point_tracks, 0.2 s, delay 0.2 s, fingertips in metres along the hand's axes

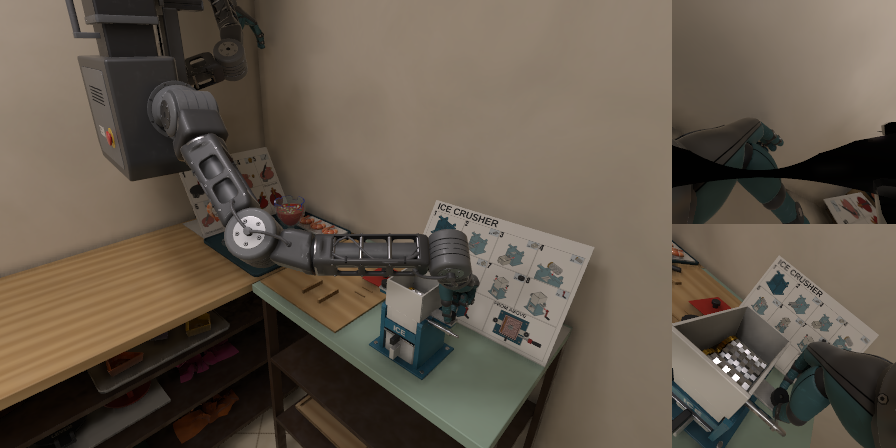R 250 193 851, 0 91 42, 61 -33 72, 11, tips 13 28 125, 16 65 125, 7 44 70, -10 41 62. L -339 -696 1516, 0 91 42, -77 27 -57, 96, tips 15 12 123, 21 -106 124, 4 -106 125, -13 -107 122. Base. Camera 1551, 0 -91 -42
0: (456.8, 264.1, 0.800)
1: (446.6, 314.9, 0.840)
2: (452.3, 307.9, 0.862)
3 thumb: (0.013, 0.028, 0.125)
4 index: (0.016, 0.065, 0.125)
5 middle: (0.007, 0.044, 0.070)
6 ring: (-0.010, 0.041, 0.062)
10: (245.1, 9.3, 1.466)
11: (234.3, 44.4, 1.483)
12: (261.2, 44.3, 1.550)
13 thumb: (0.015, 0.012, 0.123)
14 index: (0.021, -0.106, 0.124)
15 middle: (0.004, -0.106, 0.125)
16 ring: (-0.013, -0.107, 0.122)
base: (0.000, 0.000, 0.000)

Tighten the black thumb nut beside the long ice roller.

0: (456.8, 263.8, 0.801)
1: (446.1, 315.2, 0.839)
2: (452.6, 307.2, 0.864)
3 thumb: (0.008, 0.027, 0.125)
4 index: (0.022, 0.068, 0.125)
6 ring: (-0.010, 0.041, 0.061)
10: (245.0, 9.3, 1.466)
11: (234.3, 44.4, 1.483)
12: (261.1, 44.3, 1.550)
